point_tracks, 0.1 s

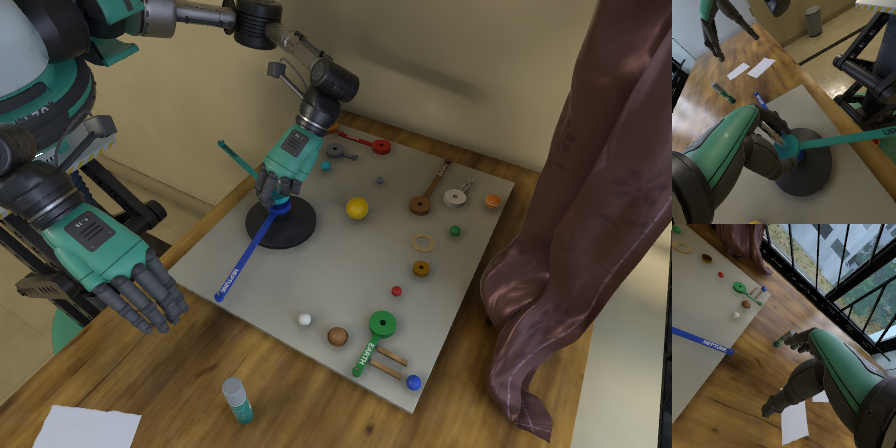R -248 84 561, 0 67 74, 86 37 -34, 96, tips 15 -12 123, 21 106 124, 4 106 125, -13 107 122, -28 104 102. L -109 -63 796, -21 56 80, 53 -63 58, 36, tips 15 -21 124, 24 -71 125, 6 -73 125, -10 -43 56, -22 -41 51. Base. Camera 641, 0 -68 -74
0: (107.6, 226.0, 0.472)
1: (112.4, 269.6, 0.580)
2: (176.8, 307.6, 0.541)
3: (0.015, -0.012, 0.123)
4: (0.021, 0.106, 0.124)
5: (0.004, 0.106, 0.125)
6: (-0.013, 0.107, 0.122)
7: (-0.028, 0.104, 0.102)
10: (282.5, 141.9, 0.700)
11: (284.4, 179.8, 0.812)
12: (265.9, 197.5, 0.780)
13: (0.015, -0.021, 0.124)
14: (0.024, -0.071, 0.125)
15: (0.006, -0.073, 0.125)
16: (-0.010, -0.043, 0.056)
17: (-0.022, -0.041, 0.051)
base: (0.000, 0.000, 0.000)

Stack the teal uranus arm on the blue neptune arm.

0: (106.9, 225.7, 0.472)
1: (112.0, 269.4, 0.580)
2: (176.3, 307.4, 0.541)
10: (283.4, 149.6, 0.711)
11: (282.9, 188.1, 0.819)
12: (269.5, 201.2, 0.795)
13: (0.017, -0.042, 0.119)
14: (0.022, -0.061, 0.123)
15: (0.006, -0.063, 0.122)
16: (-0.011, -0.042, 0.056)
17: (-0.021, -0.041, 0.051)
